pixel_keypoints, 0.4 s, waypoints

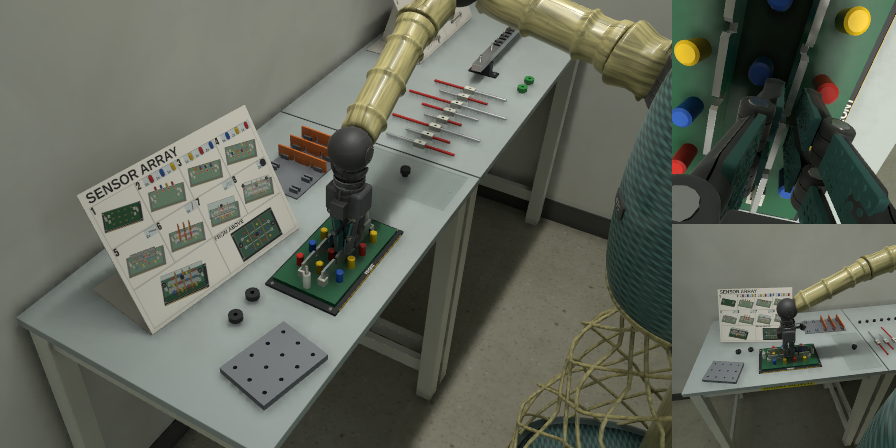R 24 36 1519, -2 77 63, 86 34 -39, 12. Camera 1058, 1 -77 -64

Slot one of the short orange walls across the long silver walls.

R511416484502484483516490485
